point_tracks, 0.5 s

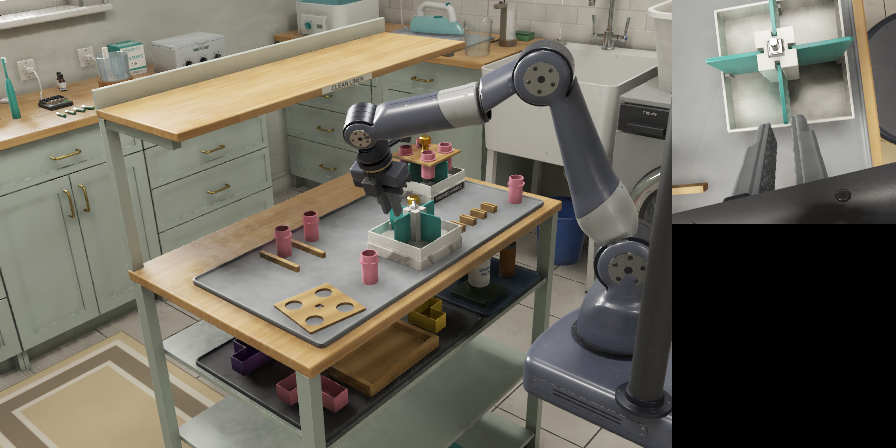R 117 -33 1527, 29 68 67, 82 19 -54, 16. Base. Camera 761, -5 -90 -42
0: (376.4, 165.1, 1.446)
1: (383.6, 205.8, 1.537)
2: (398.5, 208.8, 1.518)
base: (0.000, 0.000, 0.000)

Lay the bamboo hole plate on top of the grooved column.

0: (370.8, 171.7, 1.417)
1: (370.7, 214.7, 1.507)
2: (387.9, 214.9, 1.497)
